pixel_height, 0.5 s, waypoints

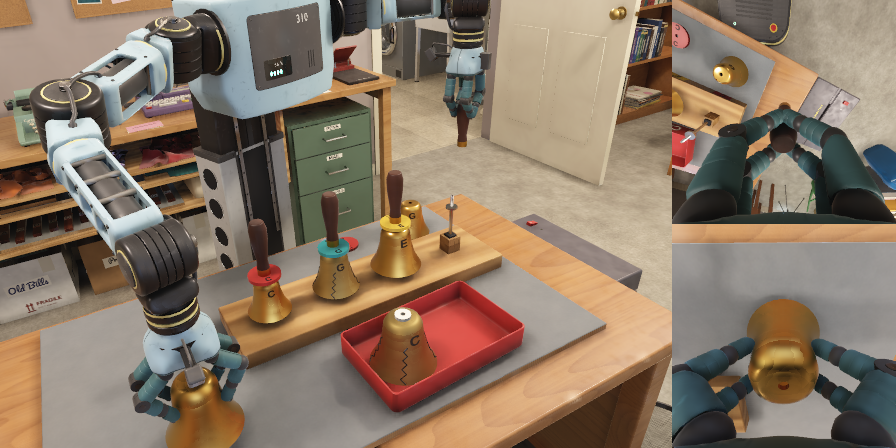R -212 513 468, 0 100 1, -88 0 -47, 50, tips 19 -35 119, 19 32 116, -19 30 116, -19 -31 116. L 249 350 1073, 0 100 0, 60 0 80, 0, tips 19 4 130, 19 -5 131, -19 -4 130, -19 5 130. Base. Camera 599, -3 49 87, 100 6 0

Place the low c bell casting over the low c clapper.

R311296173500500500486t499511497i500483493m500485494r500516494 L463110249t499470477i500542460m500541462r500459462 B500500500
